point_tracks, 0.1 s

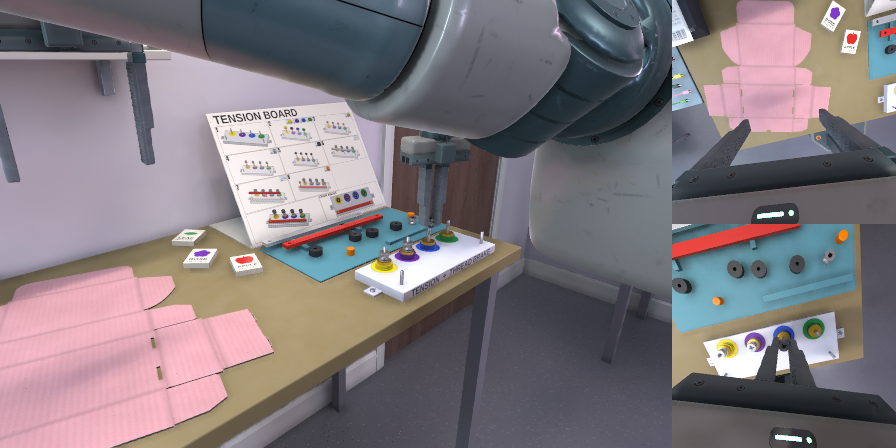R 191 -12 890, 0 94 35, 93 -13 34, 18. L -293 -73 508, 0 94 35, 80 -21 56, 128. Base. Camera 380, 0 -94 -35
0: (433.5, 159.1, 0.848)
1: (420.9, 218.5, 0.884)
2: (437.0, 216.1, 0.897)
10: (60.2, 49.1, 0.466)
11: (149.4, 152.5, 0.549)
12: (5.4, 169.3, 0.467)
base: (0.000, 0.000, 0.000)

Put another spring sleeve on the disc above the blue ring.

0: (433.2, 164.6, 0.852)
1: (420.8, 223.5, 0.888)
2: (436.3, 221.2, 0.900)
10: (60.2, 49.3, 0.466)
11: (149.3, 152.6, 0.550)
12: (5.3, 169.4, 0.467)
